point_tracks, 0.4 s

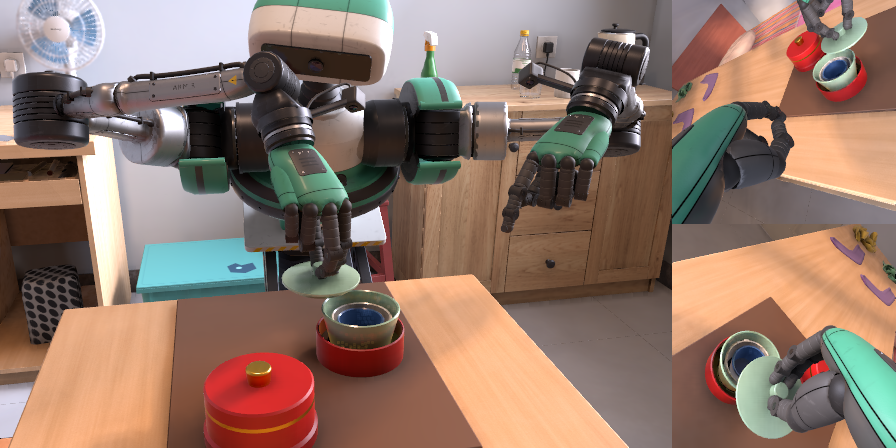R -15 44 766, -1 93 37, 47 33 -82, 11, tips 15 32 124, 24 57 125, 6 61 125, -10 42 56, -22 42 51. L 252 -4 802, -9 96 26, 66 -14 74, 0, tips 33 -78 95, 29 -110 121, 5 -40 64, -10 -37 59, -22 -37 54. Base. Camera 1194, 0 -93 -36
0: (322.8, 161.7, 0.722)
1: (316.0, 255.9, 0.779)
2: (328.2, 265.9, 0.753)
3: (0.015, 0.032, 0.124)
4: (0.024, 0.057, 0.125)
5: (0.006, 0.061, 0.125)
6: (-0.010, 0.042, 0.056)
7: (-0.022, 0.042, 0.051)
10: (558.0, 121.1, 0.772)
11: (544.5, 218.4, 0.810)
12: (537.5, 220.6, 0.795)
13: (0.033, -0.078, 0.095)
14: (0.029, -0.110, 0.121)
15: (0.005, -0.040, 0.064)
16: (-0.010, -0.037, 0.059)
17: (-0.022, -0.037, 0.054)
base: (0.000, 0.000, 0.000)

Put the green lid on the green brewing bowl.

0: (361.8, 170.6, 0.706)
1: (354.7, 268.3, 0.758)
2: (363.5, 275.0, 0.741)
3: (0.016, 0.045, 0.120)
4: (0.022, 0.050, 0.123)
5: (0.006, 0.055, 0.122)
6: (-0.011, 0.042, 0.056)
10: (558.0, 121.5, 0.772)
11: (544.5, 218.7, 0.811)
12: (537.5, 220.9, 0.796)
14: (0.028, -0.109, 0.122)
